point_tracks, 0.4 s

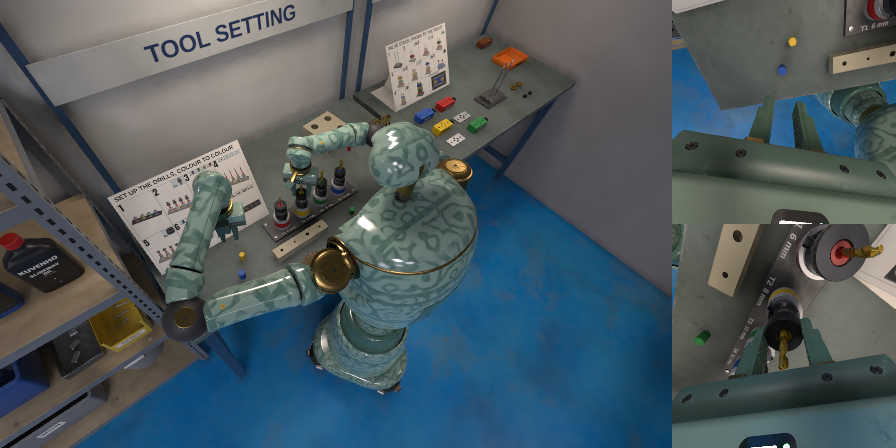R -123 -111 1196, -7 56 83, -99 -13 1, 40. L -300 35 949, -7 56 83, 96 -18 20, 24. Base. Camera 1069, 7 -55 -83
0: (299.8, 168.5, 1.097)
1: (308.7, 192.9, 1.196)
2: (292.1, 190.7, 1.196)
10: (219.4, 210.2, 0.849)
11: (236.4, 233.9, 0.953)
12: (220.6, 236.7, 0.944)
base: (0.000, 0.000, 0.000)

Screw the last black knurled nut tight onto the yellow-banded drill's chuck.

0: (299.5, 168.8, 1.097)
1: (307.0, 198.2, 1.183)
2: (293.4, 186.0, 1.210)
10: (219.3, 210.4, 0.849)
11: (236.4, 234.0, 0.953)
12: (220.5, 236.9, 0.944)
